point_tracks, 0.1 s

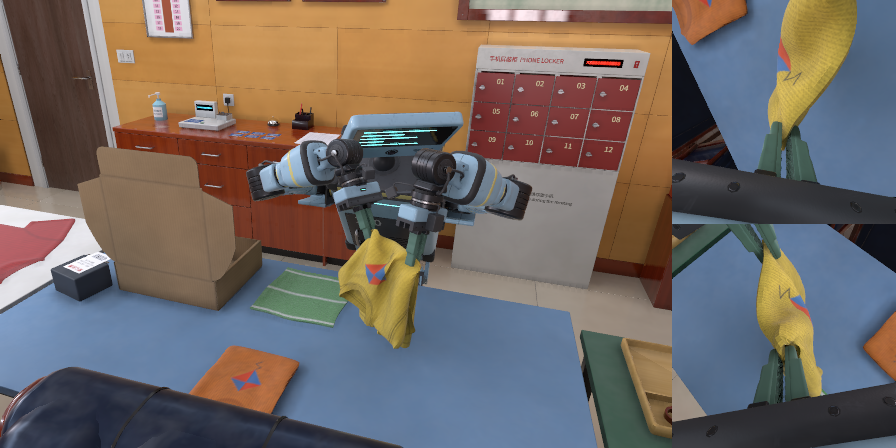R 83 25 1146, 30 95 -8, -78 19 -60, 5. L 169 79 1044, -18 96 21, 73 -1 68, 7. Base. Camera 1536, 1 -91 -41
0: (354.5, 186.3, 1.156)
1: (373.2, 232.4, 1.154)
2: (365.6, 234.5, 1.139)
10: (423.6, 206.0, 1.019)
11: (415.8, 258.7, 1.053)
12: (408.1, 259.5, 1.035)
base: (0.000, 0.000, 0.000)

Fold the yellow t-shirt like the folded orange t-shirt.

0: (351.8, 187.3, 1.144)
1: (370.4, 233.8, 1.145)
2: (365.0, 235.5, 1.131)
10: (426.7, 205.5, 1.023)
11: (417.9, 257.7, 1.058)
12: (411.3, 259.0, 1.037)
